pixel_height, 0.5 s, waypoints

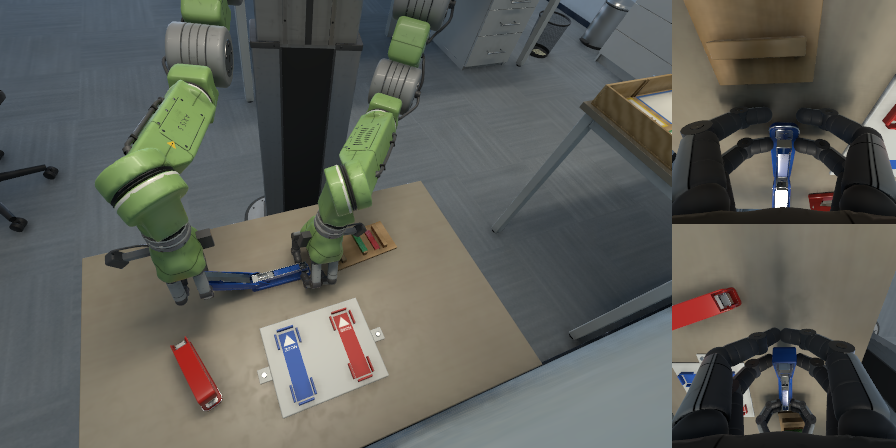R -187 583 272, 1 100 0, -38 1 93, 0, tips 18 -10 141, 18 3 139, -18 19 145, -18 -19 146. L 11 665 351, -21 97 -9, 38 0 -93, 23, tips 18 19 130, 18 -20 130, -18 -19 130, -18 19 130. Base. Camera 669, 9 81 58, 99 -11 0

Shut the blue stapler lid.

R214265123500500501500t500520488i500475480m500457473r500543473 L307269001501500499499t500501499i500500500m500498502r500501502 B500500500
